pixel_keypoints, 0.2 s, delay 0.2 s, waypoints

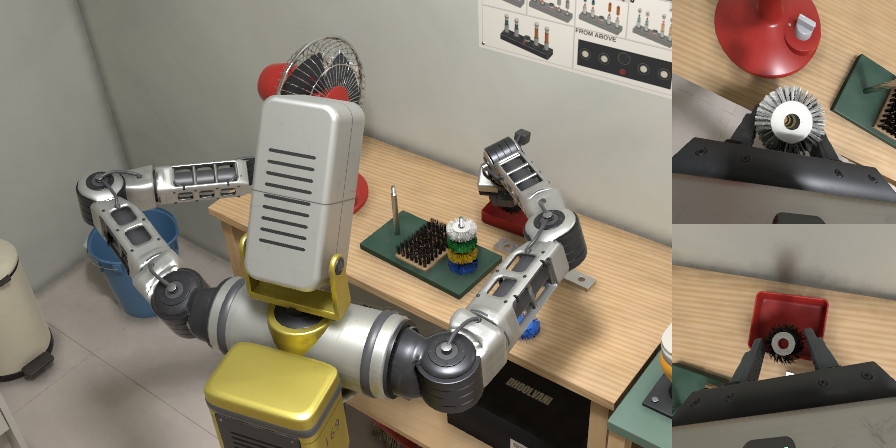R 358 -47 1899, 24 36 90, 95 9 -29, 56. L -69 -11 1901, 32 37 87, 90 19 -40, 56. Base. Camera 1247, -11 -78 -62

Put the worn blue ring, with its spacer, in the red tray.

R670430501658464500691468501 L444455500480494501451486499 B500500500
